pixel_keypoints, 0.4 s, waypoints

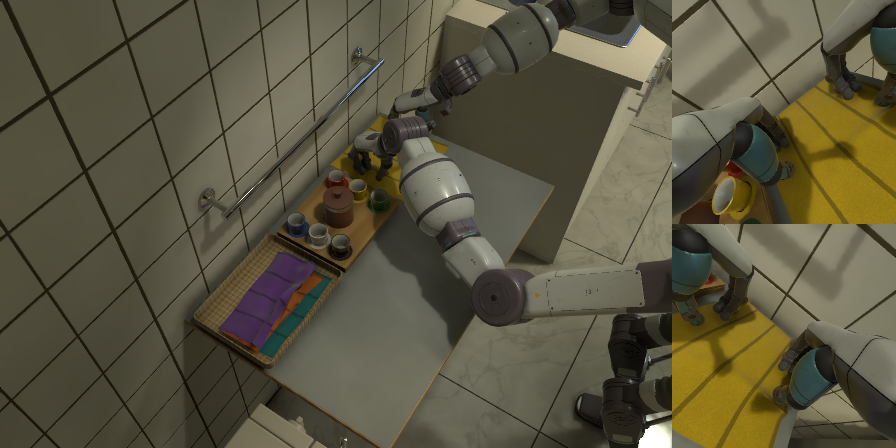R 205 -256 1815, 2 63 78, -91 -31 27, 29, tips 21 33 154, 30 83 155, 6 81 155. L 98 -143 1729, 2 62 78, 71 54 -45, 26, tips 21 -35 153, 30 -80 154, 6 -81 154. Base. Camera 1278, -2 -63 -78

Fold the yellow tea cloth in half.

R574316502580370502561361503t500498500i500501501m500501500 L536373503543429502528414504t500500500i500497500m500499500 B500500500
